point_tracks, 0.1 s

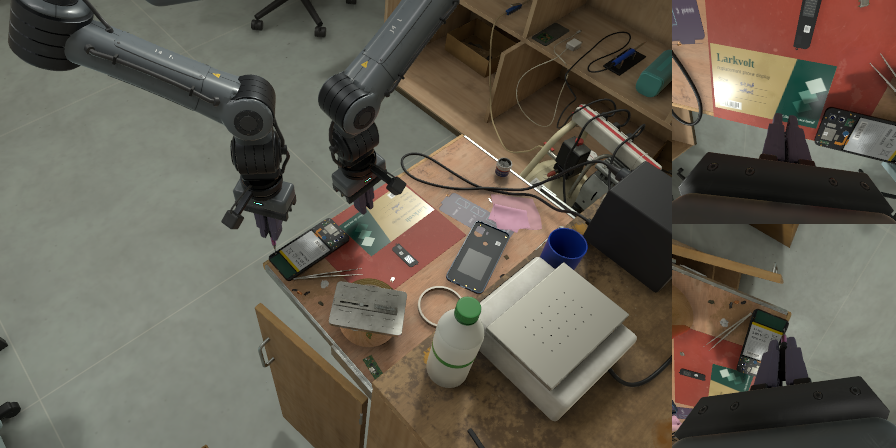R -120 11 1063, 2 60 80, -95 -24 20, 11. L 55 -40 1150, 12 52 84, -76 59 -26, 8. Camera 1696, -1 -60 -80
0: (262.4, 186.7, 0.966)
1: (278.0, 230.8, 1.060)
2: (262.3, 226.6, 1.066)
10: (357.4, 166.6, 1.049)
11: (357.4, 206.9, 1.147)
12: (367.7, 198.9, 1.154)

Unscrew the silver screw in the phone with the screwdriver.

0: (262.7, 187.7, 0.969)
1: (275.3, 230.8, 1.063)
2: (265.3, 228.2, 1.067)
10: (357.3, 166.5, 1.049)
11: (357.1, 207.0, 1.147)
12: (367.9, 198.7, 1.154)
